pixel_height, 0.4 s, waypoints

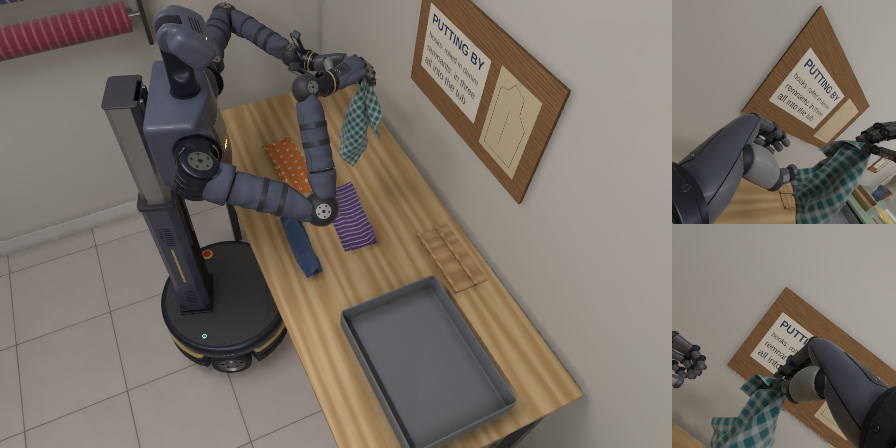R 91 938 1237, 54 73 41, 58 -68 44, 0, tips 16 39 125, 21 51 126, 4 48 126, -13 47 122, -27 49 109. L 51 1037 1369, 48 13 -87, -87 17 -46, 29, tips 15 -25 124, 21 -69 125, 4 -69 125, -13 -70 122, -28 -72 109. Base. Camera 1414, 1 79 61, 100 -1 0

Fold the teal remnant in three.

R364077476t504536481i497478489m501490494r500500500l500500500 L353076398501498498500t500500500i500501500m500500500r500500500l500500500 B500500500
